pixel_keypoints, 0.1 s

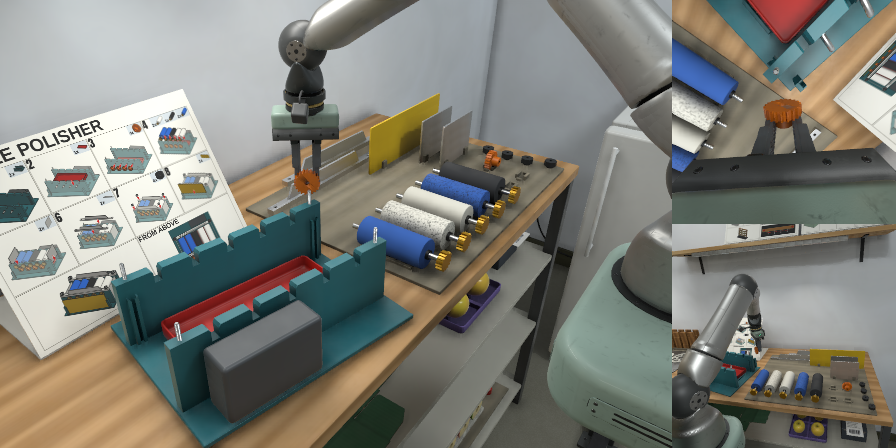R -52 -89 1002, 0 86 52, -100 3 -5, 21. Base. Camera 1408, 0 -86 -52

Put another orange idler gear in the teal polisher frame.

R444335483457431486439434482
